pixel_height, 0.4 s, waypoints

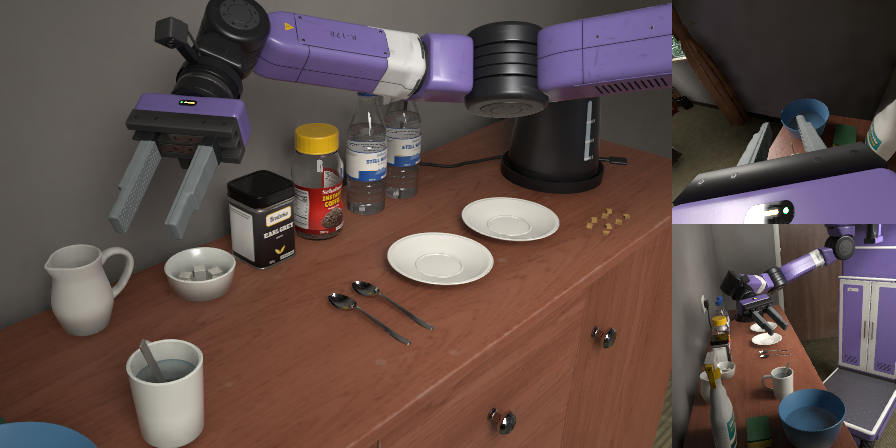R -172 327 644, -21 42 -88, -97 0 23, 44. Camera 573, 0 46 89, 100 0 0

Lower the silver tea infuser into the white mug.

done
